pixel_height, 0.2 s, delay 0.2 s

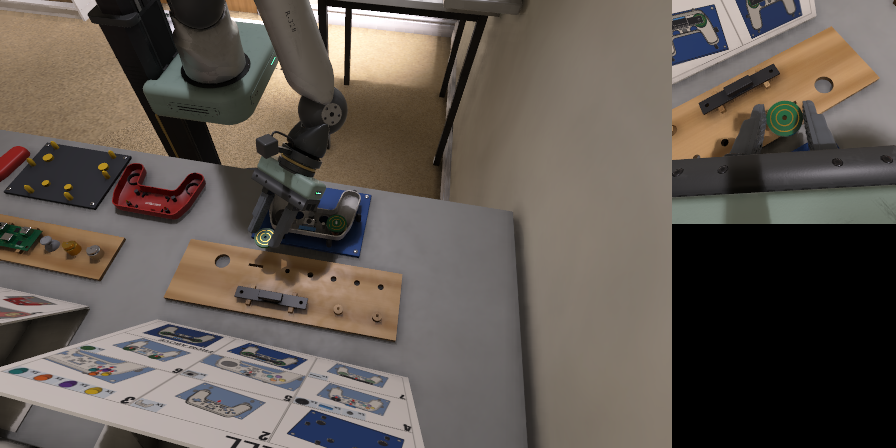R -122 538 340, -45 67 -59, -79 0 61, 37. Base. Camera 615, 0 83 55, 100 0 0

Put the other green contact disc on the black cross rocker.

R276207076500531500495
